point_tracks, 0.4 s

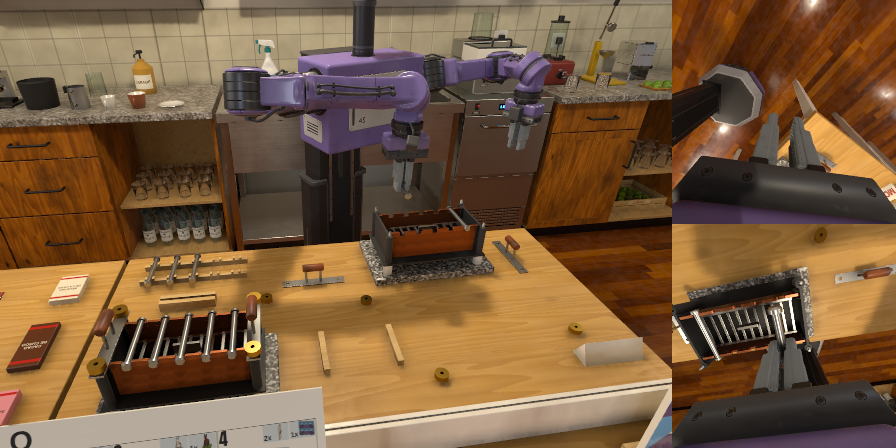R 153 -91 1013, -1 87 49, -99 7 -16, 9. L 528 -234 1269, 0 87 50, 59 40 -70, 18. Base. Camera 636, 0 -87 -49
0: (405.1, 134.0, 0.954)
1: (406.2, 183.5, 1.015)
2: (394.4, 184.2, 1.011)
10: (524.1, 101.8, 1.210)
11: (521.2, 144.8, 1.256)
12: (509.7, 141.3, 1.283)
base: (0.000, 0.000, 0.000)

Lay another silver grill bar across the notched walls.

0: (448.3, 147.6, 0.982)
1: (445.7, 195.1, 1.042)
2: (437.8, 195.7, 1.039)
10: (524.1, 101.7, 1.210)
11: (521.2, 144.8, 1.256)
12: (509.6, 141.3, 1.283)
